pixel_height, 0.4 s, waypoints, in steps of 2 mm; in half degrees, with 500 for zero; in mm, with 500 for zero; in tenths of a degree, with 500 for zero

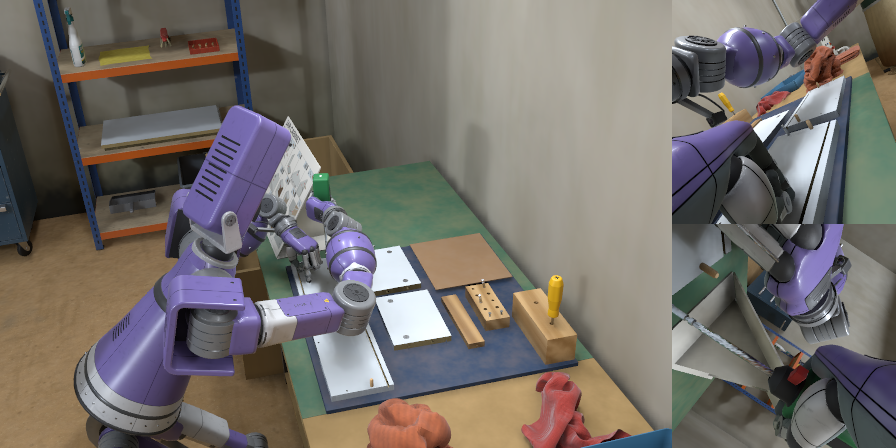R -78 970 1858, 31 7 95, -95 3 31, 0, tips 15 44 120, 20 56 120, 5 48 121, -12 53 119. L -146 1120 1710, 18 94 -30, -67 34 66, 0, tips 21 -44 80, 17 -49 125, 6 -44 74, -10 -40 66. Base. Camera 1999, -3 49 87, 100 6 0

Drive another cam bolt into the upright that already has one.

R329201512500500500500t502534479i500486495m499492496r500497499 L308279435501500501500t500501500i499498501m500500500r500500500 B500500500
